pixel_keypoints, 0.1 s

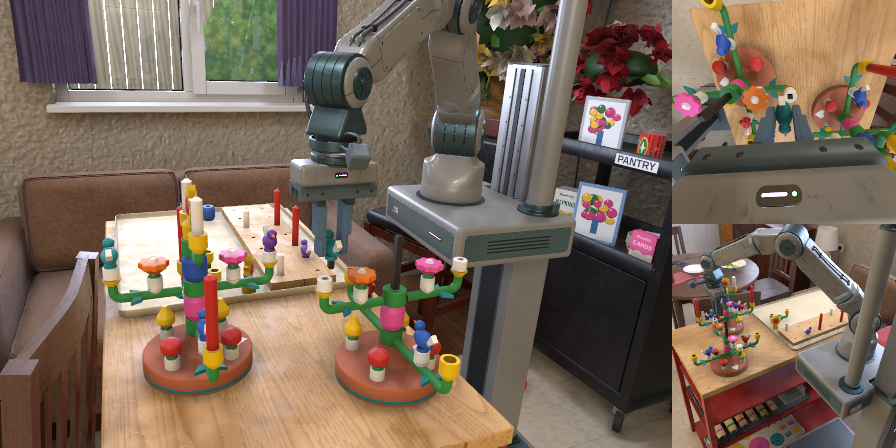R -7 30 736, -4 95 31, -92 9 -39, 22. Base. Camera 493, 4 -95 -32

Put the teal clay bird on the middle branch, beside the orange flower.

R496407495499532489485535501 B500500500
